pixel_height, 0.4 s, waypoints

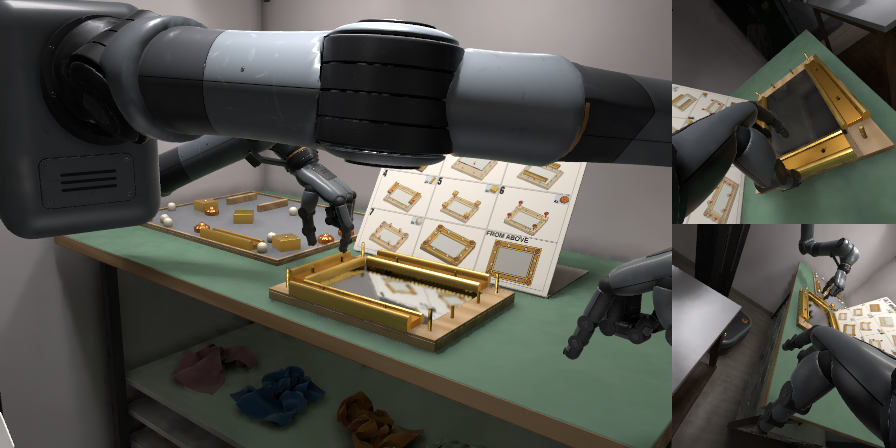R 293 289 590, -2 100 0, -62 -1 78, 71, tips 17 -13 122, 29 105 124, 6 43 75, -13 40 67. L -9 314 1114, 3 100 4, -88 1 48, 33, tips 16 -12 124, 26 -79 125, 6 -44 66, -13 -42 60. Base. Camera 393, 0 25 97, 100 -1 0

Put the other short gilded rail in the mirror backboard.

R633363104500500500499t500500500i500499500m500500500r500500500 L329238081500500500502t500501500i501499500m500500508r500502506 B500500500
